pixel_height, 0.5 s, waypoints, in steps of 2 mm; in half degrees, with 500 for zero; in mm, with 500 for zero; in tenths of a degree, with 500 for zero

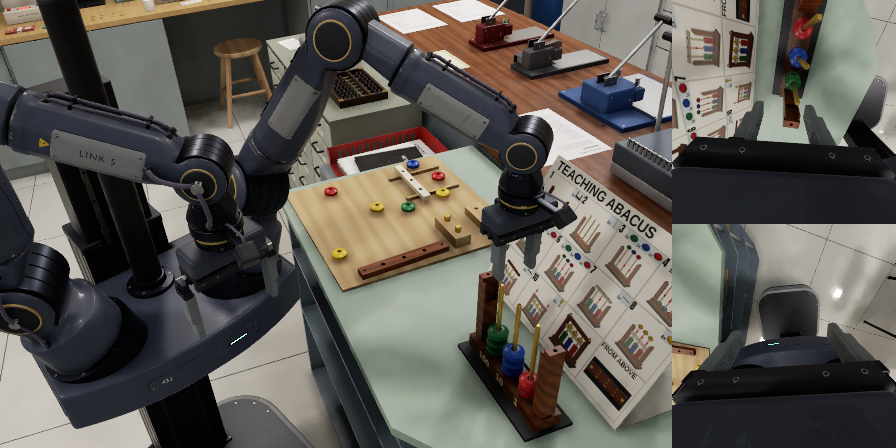R -191 573 643, 0 100 0, -77 0 -63, 110. L 238 653 789, 0 100 -1, -92 0 -39, 52. Base. Camera 1613, -5 57 82, 100 9 0

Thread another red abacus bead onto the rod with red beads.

R235306520500500500500 L472219460501466501500 B500500500
